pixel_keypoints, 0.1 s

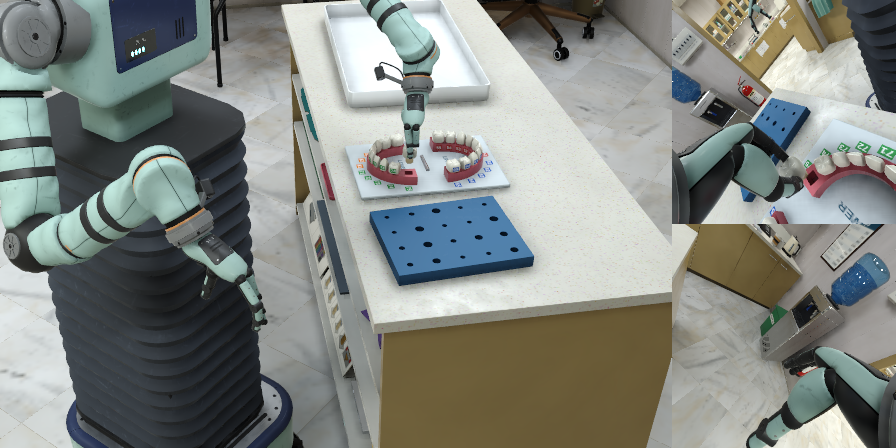R -143 114 1232, 0 82 57, 81 34 -48, 81, tips 13 -10 103, 18 89 104, 3 90 105. L 151 -153 1826, 0 82 57, 2 -57 82, 11, tips 13 -22 104, 12 -56 106, 6 -37 55. Base. Camera 999, 0 -82 -57

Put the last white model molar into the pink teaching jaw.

R390516500 L575319505572394502573401507t501493498i501507498m500500500 B500500500
